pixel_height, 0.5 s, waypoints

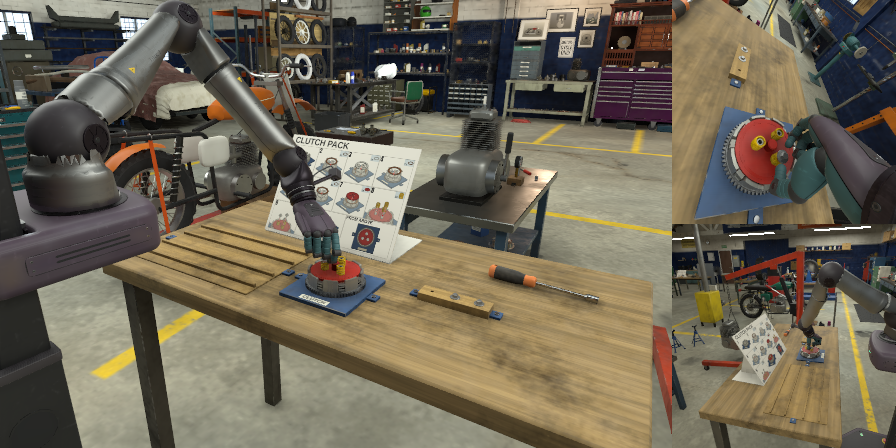R -27 428 934, 1 100 -2, 53 -3 -85, 16, tips 17 25 106, 17 68 108, 7 44 74, -10 41 65, -22 39 59. Base. Camera 489, 0 34 94, 100 0 0

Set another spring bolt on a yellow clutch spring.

R323244099500500500501t500499500i500500500m500500500r500500500l500500499 B500500500
